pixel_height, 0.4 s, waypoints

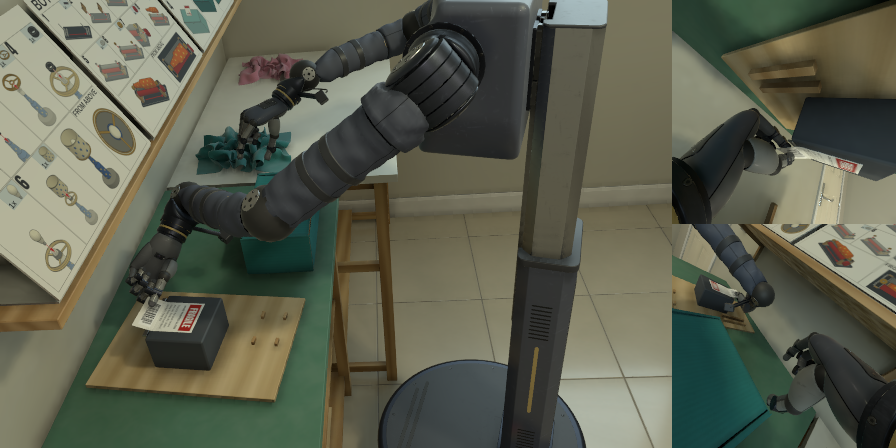R -257 709 1309, -33 91 -26, -71 -42 -56, 40, tips 15 9 124, 15 84 126, 6 44 74, -10 41 66, -21 39 59. L -425 785 897, -3 12 -99, 66 -74 -11, 0, tips 15 -38 125, 16 -55 126, 6 -43 74, -10 -40 66, -22 -39 60. Base. Camera 881, -5 58 82, 100 9 0

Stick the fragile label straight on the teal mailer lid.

R253153172500500500501t500500500i500500500m500500500r500500500l500500500 L149301098500500500500t500493498i501509497m500500498r500500498l501500498 B500500500
